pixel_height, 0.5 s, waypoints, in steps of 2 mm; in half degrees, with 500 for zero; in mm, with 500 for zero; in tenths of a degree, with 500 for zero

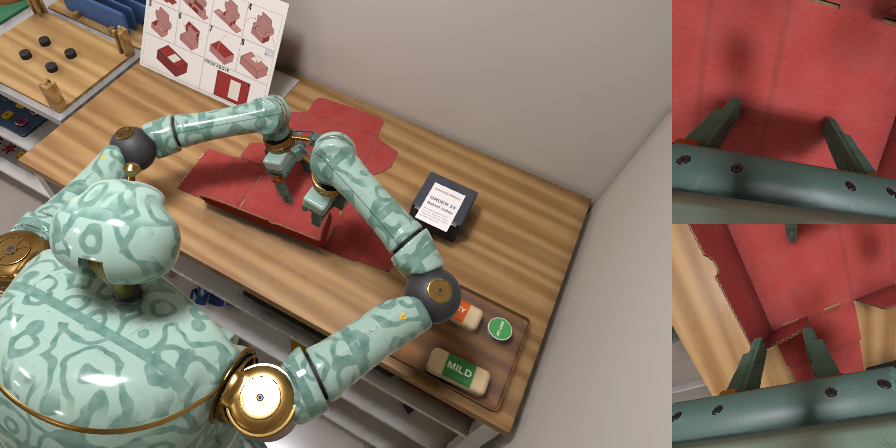R 16 889 622, -6 99 13, 51 -9 85, 44. L -46 983 773, 28 95 -12, -41 0 -91, 95. Base. Camera 1821, 4 83 55, 100 -5 0

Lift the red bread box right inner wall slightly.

R375216466495593490456 L297184414500499501501 B500500500
